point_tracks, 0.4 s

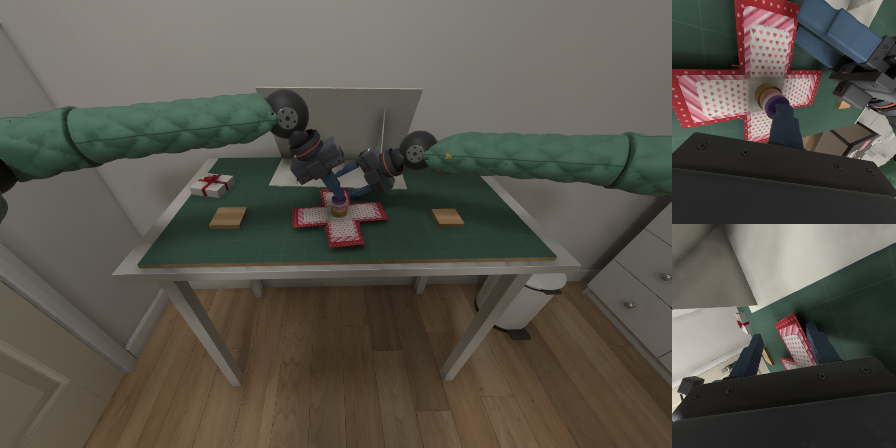R 29 -110 702, -78 28 56, 55 74 38, 60. L 7 -74 606, 50 66 56, 87 -40 -30, 0. Base. Head -1 39. Camera 415, 0 -77 -64
0: (383.6, 165.5, 0.635)
1: (337.6, 171.5, 0.687)
2: (352.9, 194.6, 0.717)
10: (310.2, 151.0, 0.538)
11: (341.6, 190.2, 0.603)
12: (334.4, 193.8, 0.609)
base: (0.000, 0.000, 0.000)
head: (-0.015, 0.679)

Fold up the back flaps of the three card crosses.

0: (379.0, 153.8, 0.629)
1: (331.4, 163.7, 0.668)
2: (347.9, 186.6, 0.704)
10: (310.3, 151.6, 0.539)
11: (341.7, 190.6, 0.604)
12: (334.2, 194.4, 0.610)
